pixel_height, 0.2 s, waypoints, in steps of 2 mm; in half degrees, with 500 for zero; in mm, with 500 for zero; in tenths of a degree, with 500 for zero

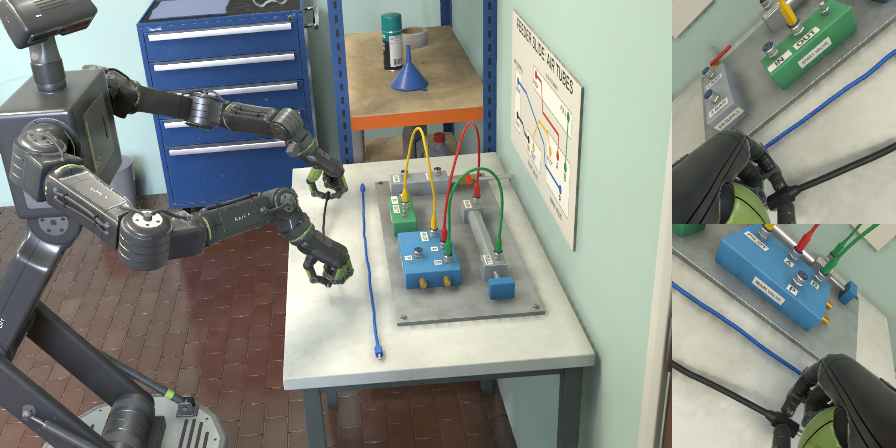R -89 949 1570, -9 100 0, 100 9 -1, 2, tips 18 34 106, 18 57 107, 7 45 63, -10 43 56, -22 42 51. L -96 953 2003, -10 100 0, -100 -10 -1, 2, tips 18 -34 106, 18 -57 108, 7 -45 62, -10 -43 56, -22 -42 51. Base. Camera 1802, -4 46 89, 100 8 0

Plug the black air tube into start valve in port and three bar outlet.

R329293417500502499499t500506497i501493495m500500500r500499500l501499502 L328206414499501500498t501495497i501507496m500500500r501501501l501501501 B500500500
